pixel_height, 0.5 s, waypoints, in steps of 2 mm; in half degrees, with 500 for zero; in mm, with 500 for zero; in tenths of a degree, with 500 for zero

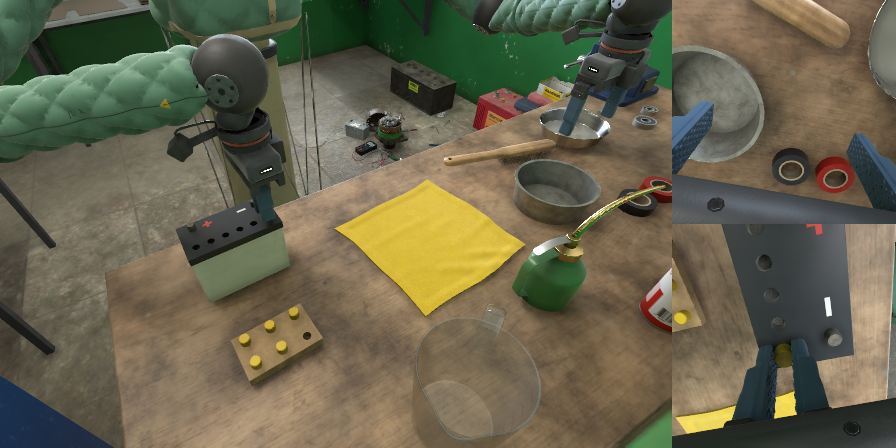R -131 383 432, 0 100 0, -52 0 85, 14. L 459 375 642, 0 100 0, 88 0 48, 110. Base. Camera 1396, -3 70 71, 100 5 0

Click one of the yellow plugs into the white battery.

R264212502501500500486 L588118510 B500501500
